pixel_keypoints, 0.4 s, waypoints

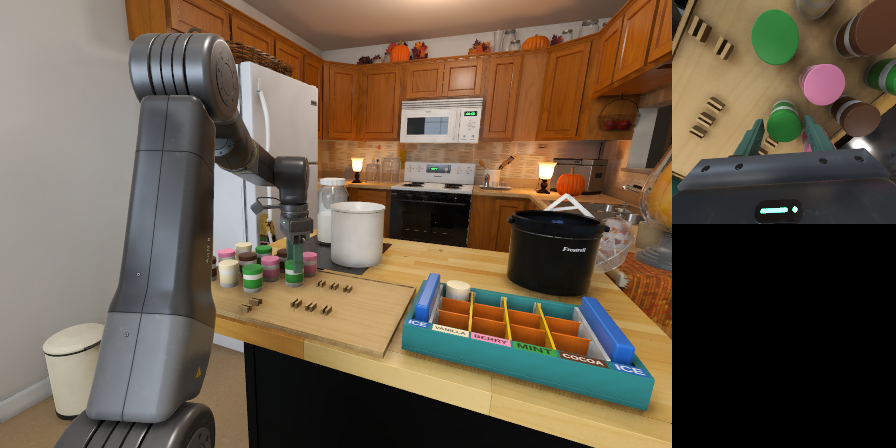R -103 98 810, -2 98 22, -36 -21 91, 57. Base. Camera 337, 2 -98 -22

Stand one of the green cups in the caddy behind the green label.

R457485499461562507455549492 B500500500
